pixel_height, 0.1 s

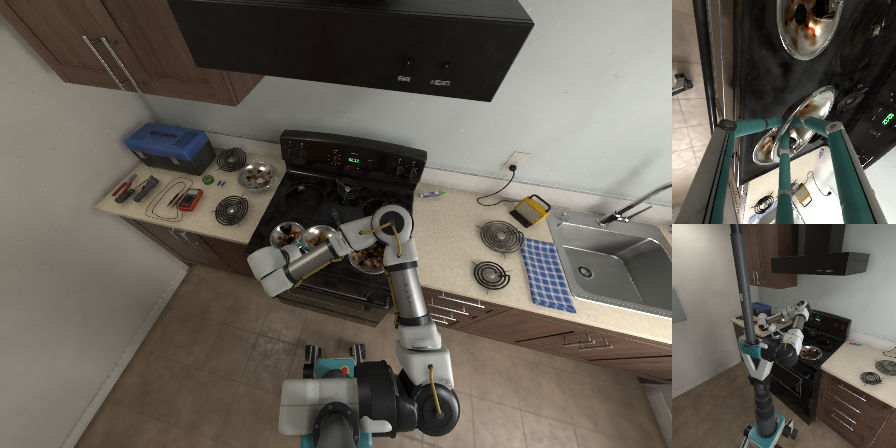R -102 823 412, 35 79 50, 45 -62 65, 0, tips 0 -8 199, 5 3 199, -4 4 199. Base. Head -1 56. Camera 958, 0 83 56, 100 0 0

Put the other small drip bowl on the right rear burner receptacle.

R311251135500499500505t500511496i486492494m514490493 B500500500 E500500
